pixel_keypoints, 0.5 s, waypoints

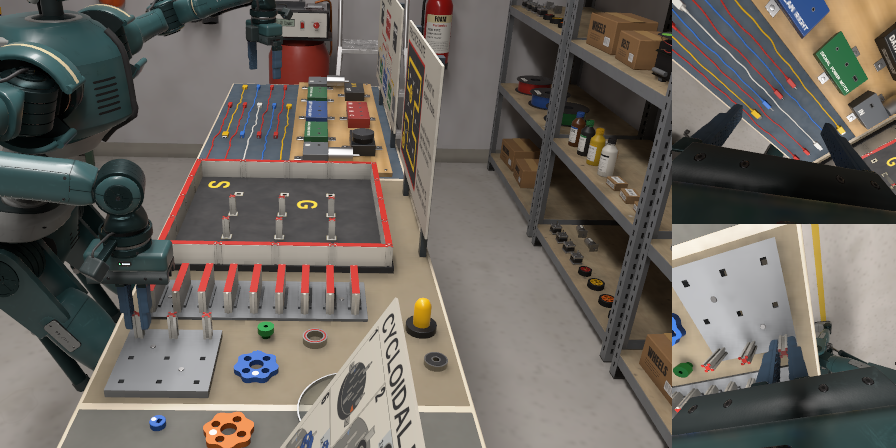R -287 138 952, -3 89 45, -100 -2 -2, 11. L -187 -406 1724, -3 89 45, 59 38 -71, 110. Base. Camera 1448, 3 -89 -45

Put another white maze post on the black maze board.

R294471488311583488297583488 L427198500
